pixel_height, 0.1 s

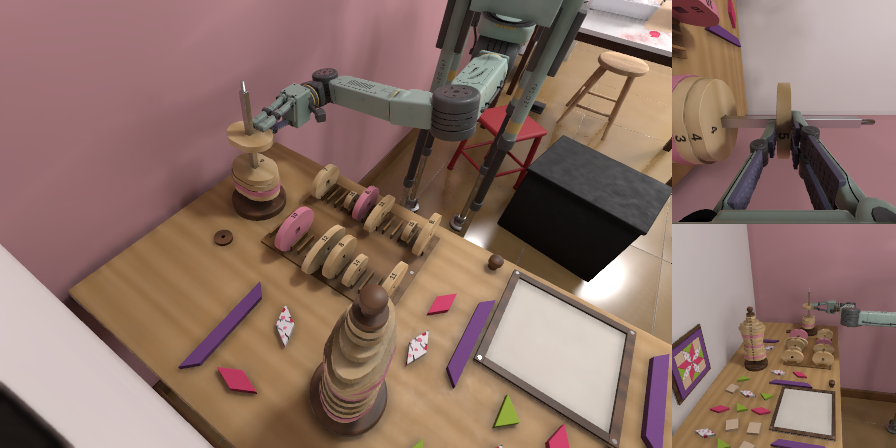R -140 497 702, -58 1 -81, -1 -100 -1, 15. Base. Camera 695, 4 76 65, 100 -6 0

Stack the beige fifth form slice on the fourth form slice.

R263141160500500500493 B500500500
